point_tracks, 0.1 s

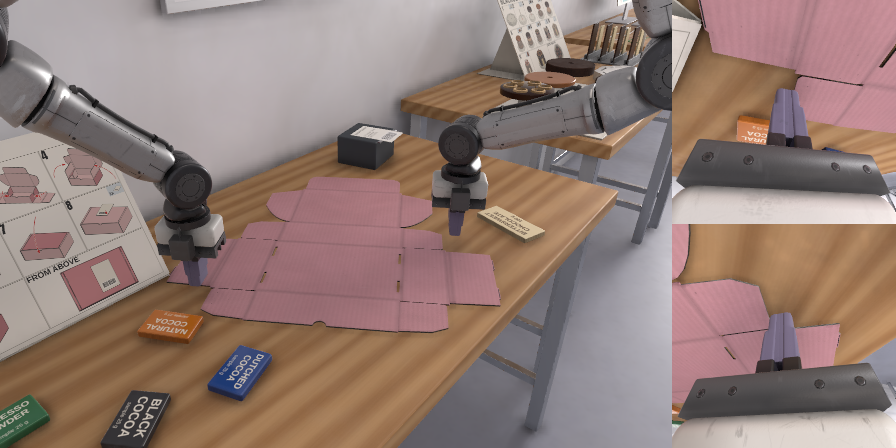R 227 3 1014, 1 87 49, 99 5 -12, 0. L -230 83 886, 2 87 49, 99 5 -12, 0. Base. Camera 1351, -1 -87 -49
0: (460.2, 166.6, 0.955)
1: (448.4, 224.3, 1.015)
2: (459.1, 224.9, 1.013)
10: (185.7, 209.4, 0.827)
11: (202.5, 273.4, 0.885)
12: (191.0, 272.6, 0.887)
base: (0.000, 0.000, 0.000)

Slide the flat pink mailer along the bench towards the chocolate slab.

0: (460.3, 177.7, 0.968)
1: (448.6, 234.0, 1.028)
2: (459.1, 234.6, 1.026)
10: (190.0, 221.9, 0.839)
11: (206.6, 284.2, 0.897)
12: (194.6, 283.4, 0.900)
